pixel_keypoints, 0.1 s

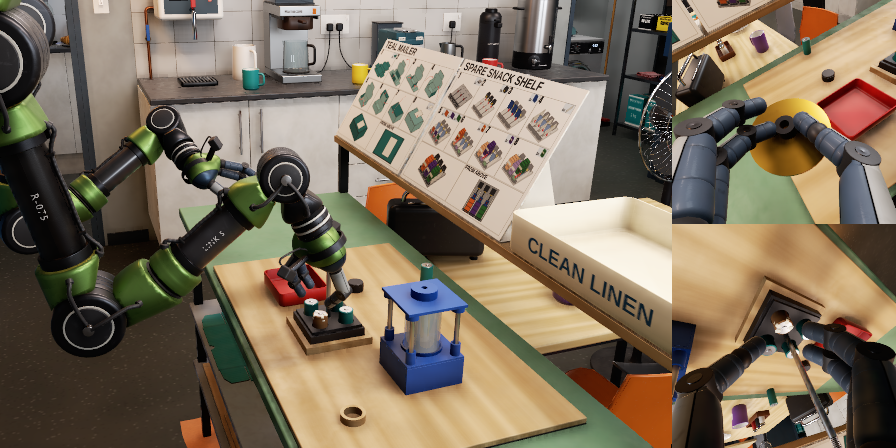R -31 114 1162, -4 69 72, -81 -45 38, 33, tips 0 -26 146, 12 24 147, -12 24 146. L -173 -64 1477, 89 42 15, -18 64 -75, 19, tips 0 17 146, 12 -24 147, -12 -13 145. Base. Camera 644, 1 -94 -35

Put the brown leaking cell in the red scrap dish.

R479504523493597509466588502t500499500i500500500m500500500 L363418507414460512417449504t500495498i500500500m500509496 B500500500
